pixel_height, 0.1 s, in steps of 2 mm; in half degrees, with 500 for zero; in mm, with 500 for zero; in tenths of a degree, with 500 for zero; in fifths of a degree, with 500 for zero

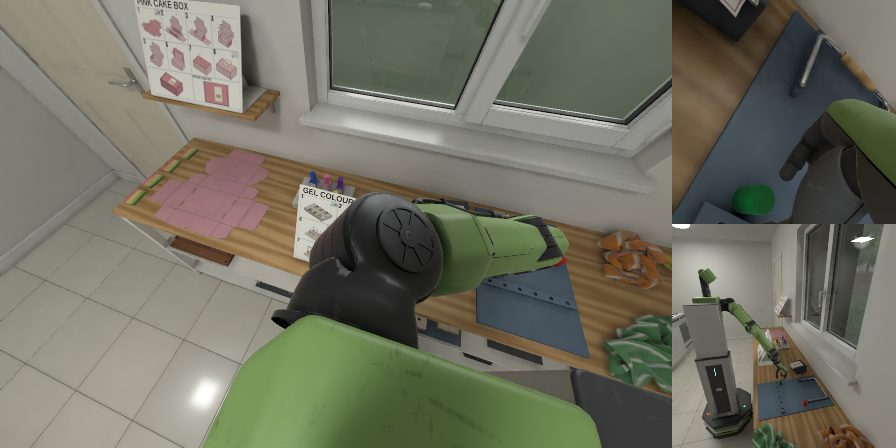R 585 738 314, 10 95 -30, 44 22 87, 24, tips 15 19 125, 15 74 125, 6 43 74, -10 40 66. Base. Head -72 56. Camera 1563, 0 83 56, 100 0 0

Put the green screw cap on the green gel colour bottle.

R500268406501502490499t500500500i500500500m500500500r500500500 B500500500
